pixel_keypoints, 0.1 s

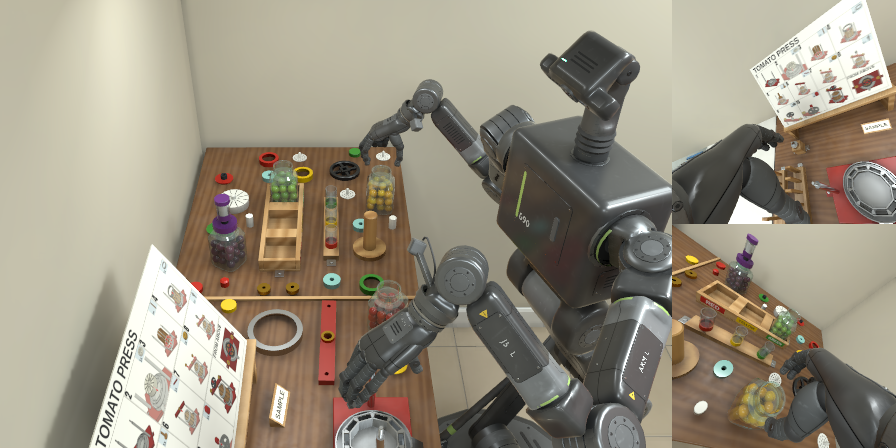R 125 -170 1854, 0 78 63, -99 -11 13, 64, tips 15 7 124, 23 86 125, 6 86 125, -10 41 65, -22 39 59. L 70 235 1054, 0 78 63, 94 -22 27, 96, tips 15 12 123, 21 -106 124, 4 -106 125, -13 -107 122, -28 -104 102. Base. Camera 1191, 0 -78 -63

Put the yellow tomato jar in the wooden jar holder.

R547347501562408500529403501t500499500i500501500m499500500r500500500l500500500 L548647500 B500500500
